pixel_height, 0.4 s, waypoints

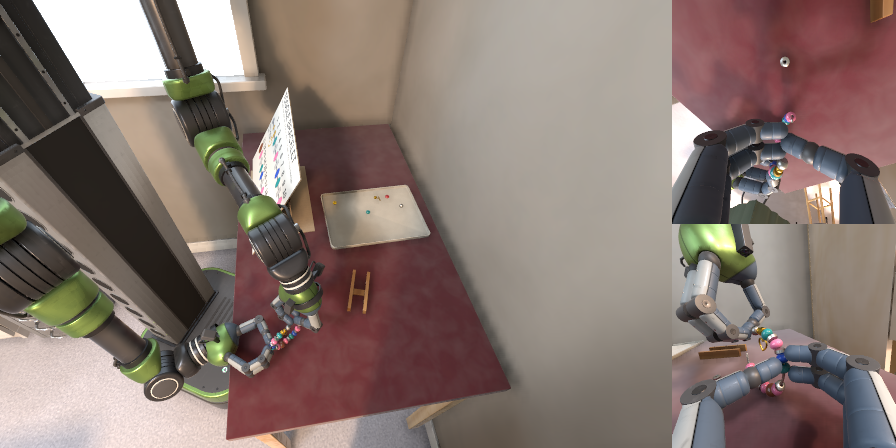R -118 682 223, 99 -13 -9, -9 2 -100, 4, tips 0 -11 128, 12 9 131, -12 11 130. L -75 667 274, -17 98 -6, 83 11 -55, 0, tips 0 6 128, 12 -5 130, -12 -4 130. Base. Camera 732, 2 77 64, 100 -2 0

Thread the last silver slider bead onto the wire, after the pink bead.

R272346050500499500496t500503499i500499499m500493495 L295319064500500500506t500509501i500491501m500490501 B500500499
